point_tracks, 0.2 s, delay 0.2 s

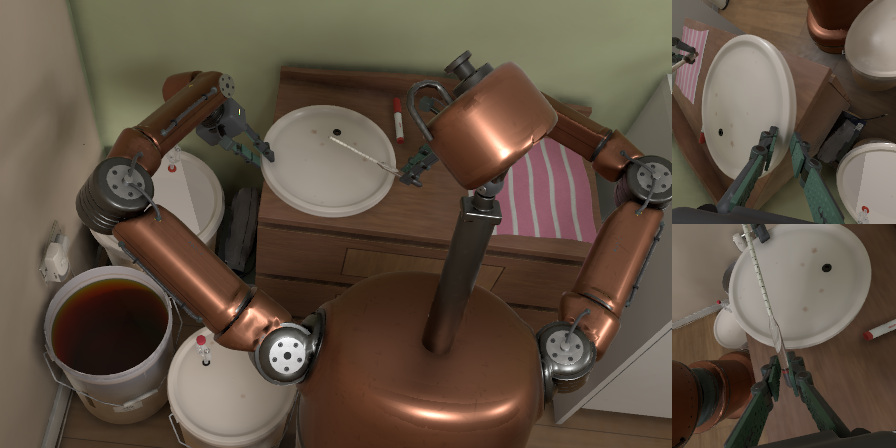R 162 -113 1680, -52 51 68, 10 -75 65, 14. L -170 -153 1713, 48 41 77, -87 36 35, 24. Camera 2173, 11 -53 -84
0: (441.5, 140.0, 1.598)
1: (407.8, 177.3, 1.669)
2: (408.4, 166.5, 1.691)
10: (228.7, 128.4, 1.620)
11: (251.9, 159.3, 1.721)
12: (268.0, 151.8, 1.706)

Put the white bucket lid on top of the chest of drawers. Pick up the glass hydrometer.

0: (441.5, 140.1, 1.598)
1: (407.9, 176.6, 1.670)
2: (408.4, 167.2, 1.689)
10: (230.0, 136.6, 1.649)
11: (257.4, 163.9, 1.746)
12: (264.6, 160.6, 1.738)
